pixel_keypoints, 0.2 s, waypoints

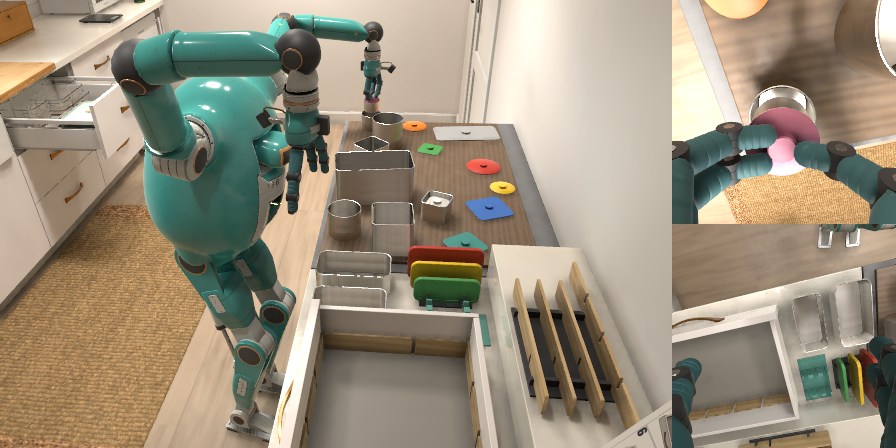R -53 -72 1004, 3 83 55, 28 -54 80, 126, tips 0 -75 146, 12 74 147, -12 74 147. L 130 -454 2029, 2 83 55, -38 52 -77, 13, tips 0 16 130, 12 -13 131, -12 -15 132. Base. Camera 1731, -3 -83 -55

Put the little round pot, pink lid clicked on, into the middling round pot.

R466346500 L535269504533319506535317501t500490494i500509495m500510495 B500500500
